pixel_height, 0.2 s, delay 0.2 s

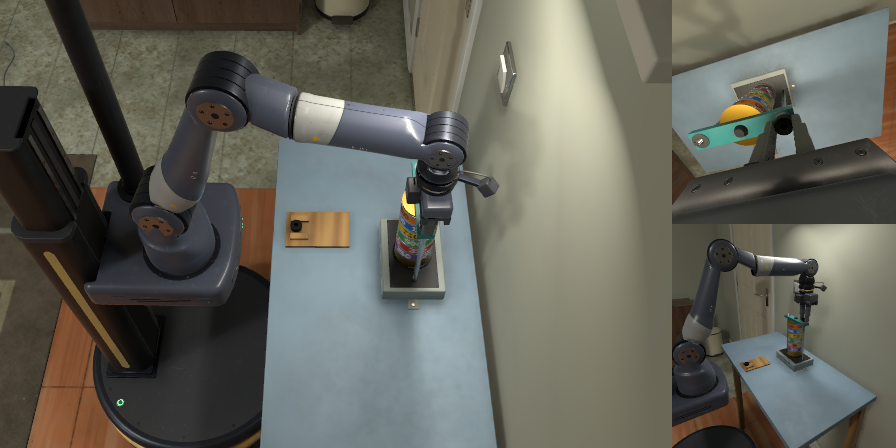R 169 1015 655, 0 100 0, 2 0 -100, 24. Base. Camera 1284, 1 84 54, 100 -1 0

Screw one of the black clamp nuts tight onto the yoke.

R426220269500406500515 B500500500
